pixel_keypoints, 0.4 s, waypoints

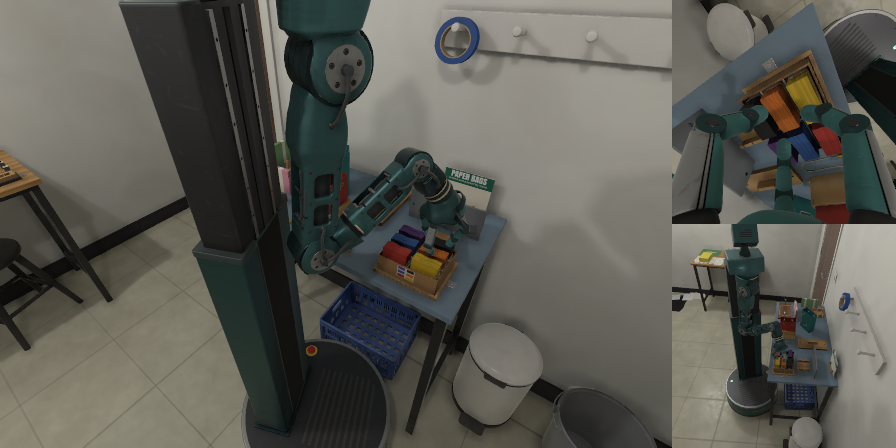R 253 45 823, 11 72 69, -99 0 15, 44, tips 0 -30 153, 27 15 153, -27 15 152. Base. Camera 680, -2 -79 -61

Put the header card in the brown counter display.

R614419558623467558608470558t500513499i490494499m510495499 B500500500
